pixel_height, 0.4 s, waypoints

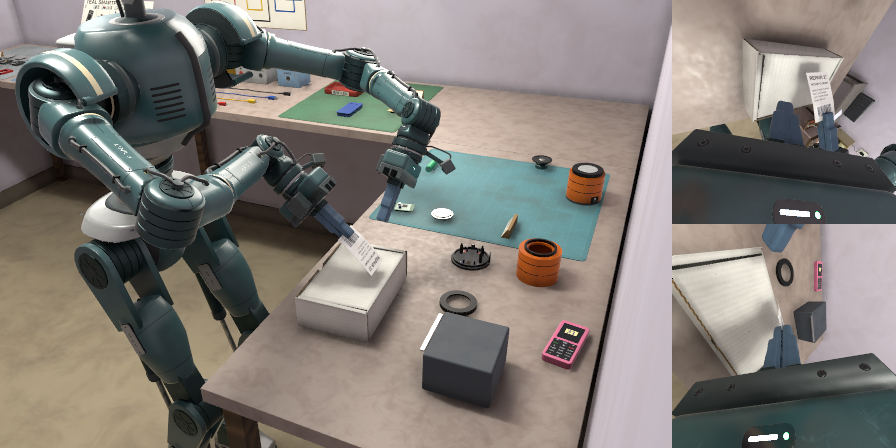R -11 586 996, 70 64 -33, 58 -77 -26, 0. L 66 596 1074, -39 81 -45, -34 -58 -75, 0. Base. Camera 738, -2 49 87, 100 5 0

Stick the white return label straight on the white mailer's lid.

R339243122500500500499 L374232132500500500501 B500500500
